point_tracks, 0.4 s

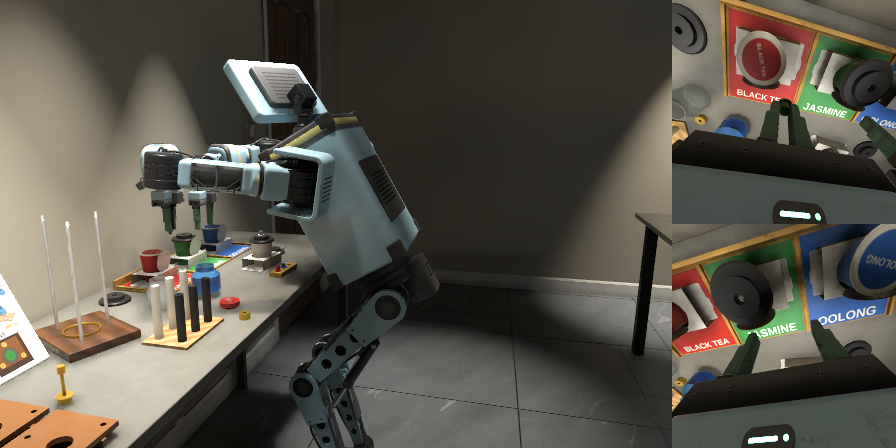R -466 -2 1858, 0 98 22, 28 -21 94, 72. L -527 8 1675, 1 98 22, 28 -21 94, 13. Base. Camera 533, -1 -98 -21
0: (201.3, 188.9, 1.831)
1: (196.3, 225.4, 1.815)
2: (209.8, 219.9, 1.901)
10: (166.3, 188.1, 1.649)
11: (172.5, 224.3, 1.690)
12: (166.5, 226.6, 1.659)
base: (0.000, 0.000, 0.000)

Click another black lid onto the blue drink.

0: (233.2, 187.2, 1.883)
1: (228.9, 222.6, 1.866)
2: (240.6, 217.5, 1.952)
10: (176.0, 188.1, 1.747)
11: (181.3, 222.3, 1.788)
12: (176.1, 224.3, 1.759)
